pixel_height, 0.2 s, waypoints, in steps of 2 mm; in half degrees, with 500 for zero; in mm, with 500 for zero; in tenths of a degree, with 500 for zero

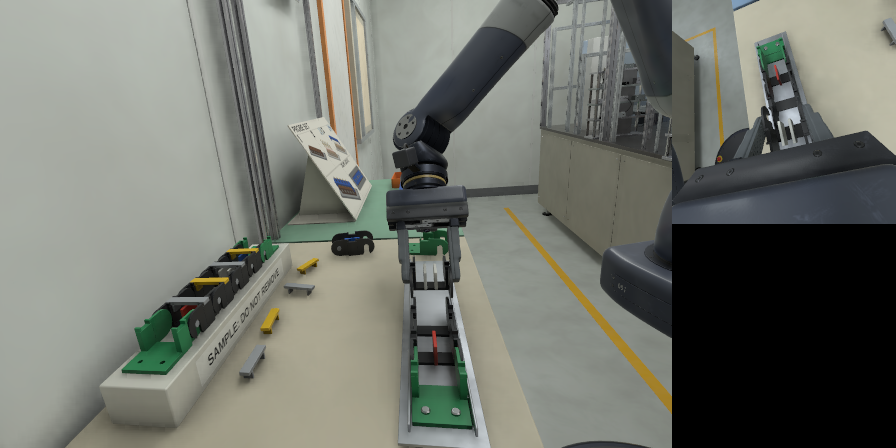R 104 230 474, -11 76 -64, -98 1 19, 53. Base. Camera 1179, -3 30 95, 99 11 0

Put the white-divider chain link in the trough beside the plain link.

R430281468500500500491
